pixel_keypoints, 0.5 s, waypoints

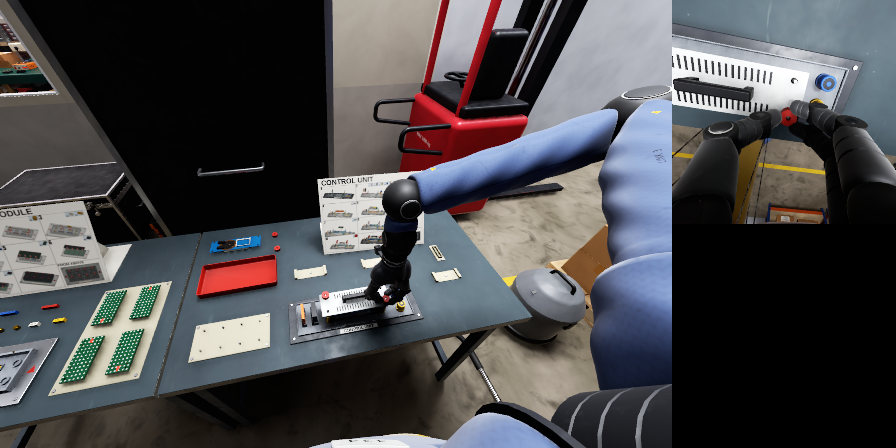R 148 223 748, 1 73 68, 95 -21 21, 9, tips 0 -14 176, 15 17 177, -15 18 177. Base. Head -12 43. Camera 776, 0 -73 -68

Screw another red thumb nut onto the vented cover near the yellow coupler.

R553572501545605511551610490t500519490i500486495m500482493 B500500500 E499500
